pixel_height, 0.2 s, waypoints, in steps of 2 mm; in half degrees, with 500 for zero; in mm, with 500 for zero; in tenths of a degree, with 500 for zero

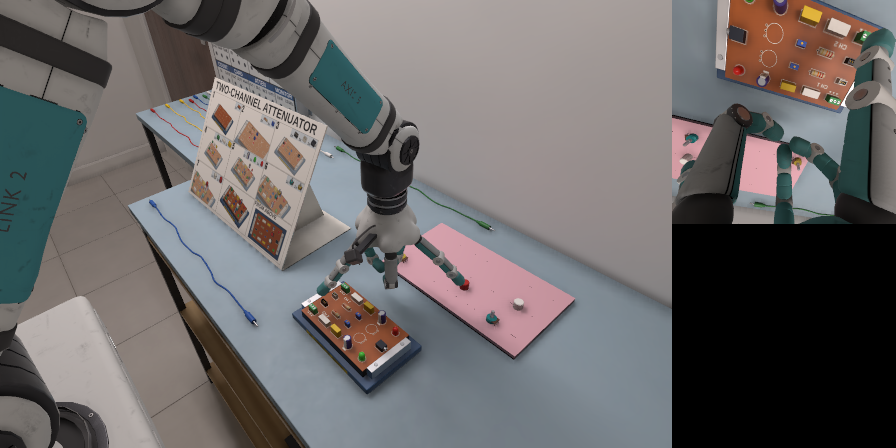R 50 529 533, 0 100 -1, -3 1 100, 13, tips 0 -15 133, 110 -36 132, 9 12 133, -8 12 132, -113 -37 129. Base. Camera 1403, -4 61 79, 100 7 0

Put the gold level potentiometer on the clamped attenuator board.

R391262437501471501499t500500500i504499496m500500500r500500500l501501501 B500500500
